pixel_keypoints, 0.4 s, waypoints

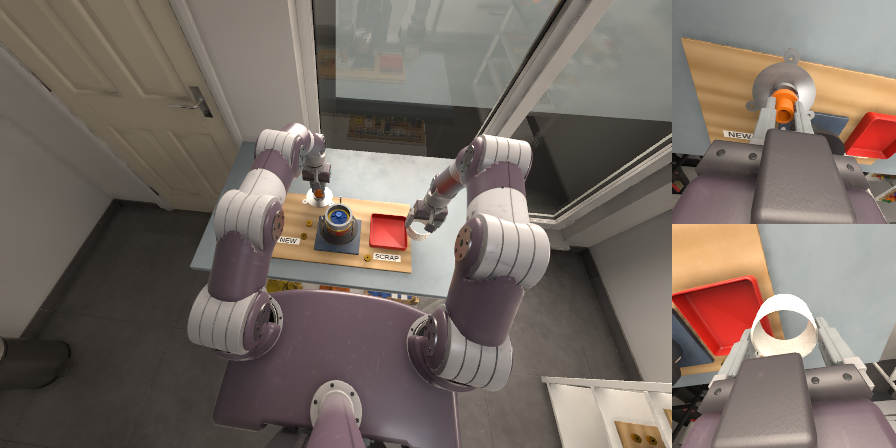R 304 4 896, 0 49 87, 99 11 -6, 84. L -66 -133 954, 1 48 88, 99 11 -7, 25. Base. Head 7 60. Camera 885, 0 -49 -87

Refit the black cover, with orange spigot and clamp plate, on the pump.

R595473499571498499597503499 L478378364485419381478418379 B500499500
